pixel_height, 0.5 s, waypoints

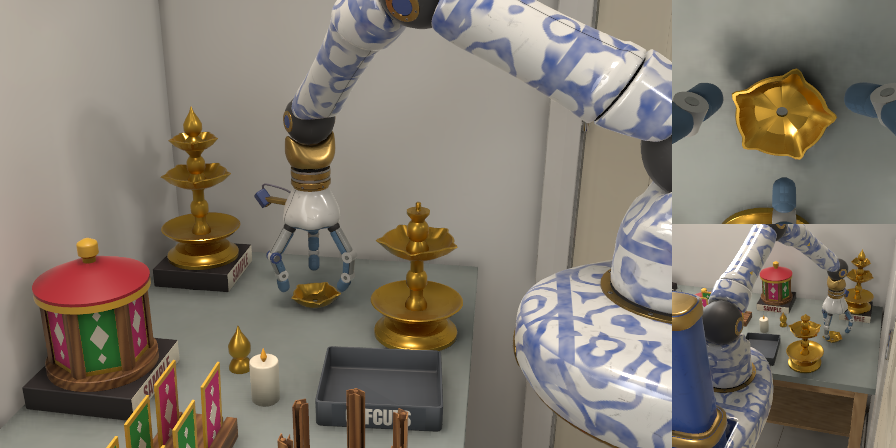R -44 511 1104, 0 100 1, 86 0 51, 85, tips 0 -51 147, 44 25 147, -44 26 147. Base. Camera 555, -1 36 93, 100 2 0

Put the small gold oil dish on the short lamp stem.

R314289021500493500501t500501500i500500500m500500500 B500500500
